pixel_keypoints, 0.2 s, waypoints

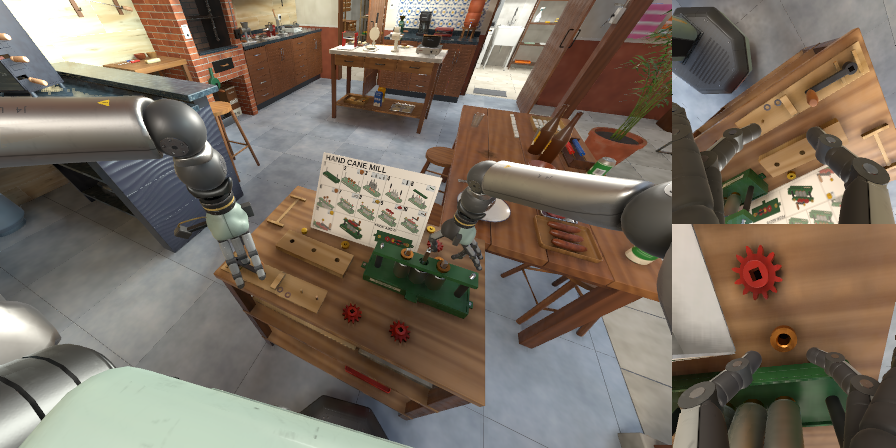R 364 94 748, -1 69 73, 89 34 -31, 45, tips 0 -32 145, 23 102 129, 0 31 146, -23 102 129. L -229 63 554, 0 69 73, -45 -65 61, 46, tips 0 32 145, 23 -98 133, 0 -31 147, -23 -99 132. Base. Camera 678, 0 -69 -72

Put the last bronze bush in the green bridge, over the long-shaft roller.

R619511522593540521617553517t500500500i500500501m500500500r500499501 L390485501405522504410553496t500501500i500495495m500499500r500497497 B500500500
